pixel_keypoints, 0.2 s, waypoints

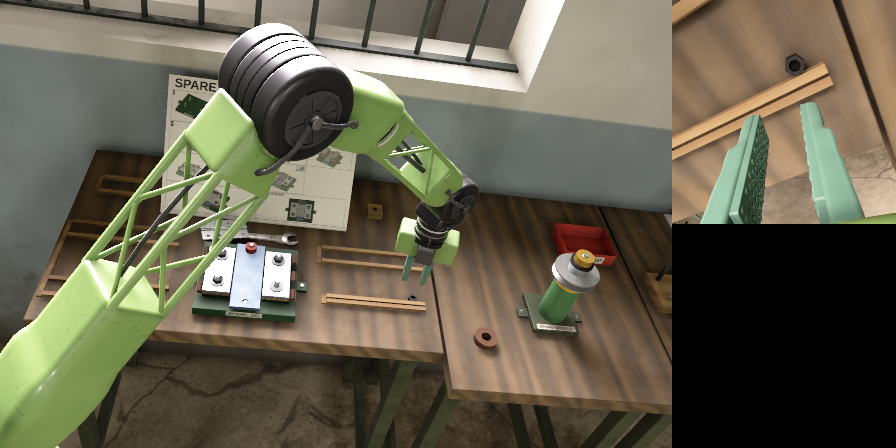R 156 114 1280, -15 71 68, 97 26 -5, 25. Base. Camera 1003, 15 -72 -68

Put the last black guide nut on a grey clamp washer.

R598522503572581500593584505 B500500500
